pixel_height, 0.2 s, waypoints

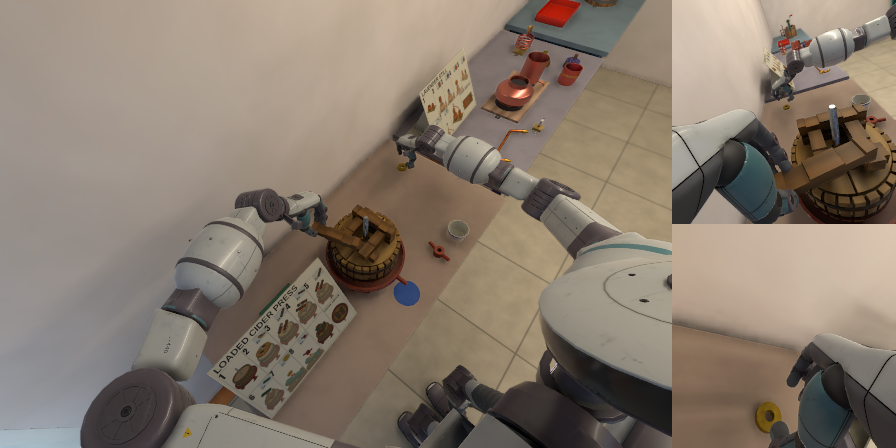R 243 1048 992, -2 100 4, -33 -5 94, 33, tips 23 21 138, 23 95 140, 8 54 93. L -111 797 495, 19 98 -10, -45 0 -89, 24, tips 22 -36 153, 30 -79 155, 6 -80 154. Base. Camera 1104, -5 85 53, 100 6 0

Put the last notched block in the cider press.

R403158058500500500501t500500500i500499499m500500501 L336222292500524500485t504469488i499521493m500510496 B500500500
